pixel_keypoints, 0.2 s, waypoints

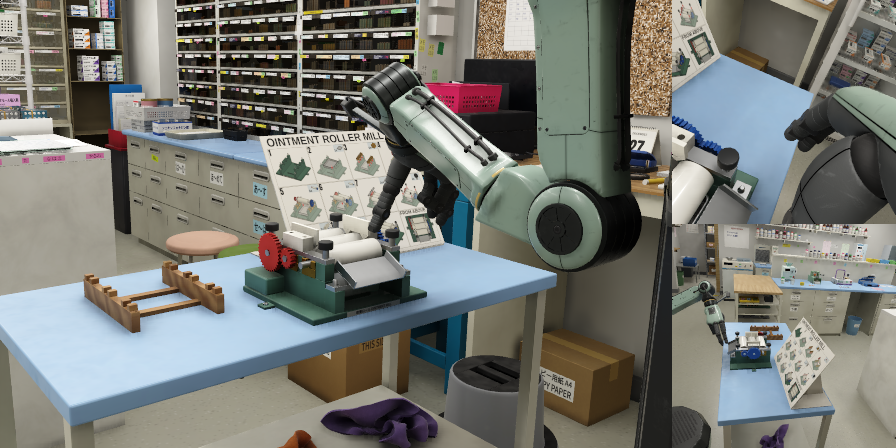R 120 -11 1206, -20 87 45, 79 -13 60, 115, tips 15 -18 145, 28 127 148, 6 127 150, -13 51 68. Base. Camera 420, 2 -98 -22

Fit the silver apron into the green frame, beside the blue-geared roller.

R599376499551482497607468498t500500500i501501500m500500500r500499500 B500500500
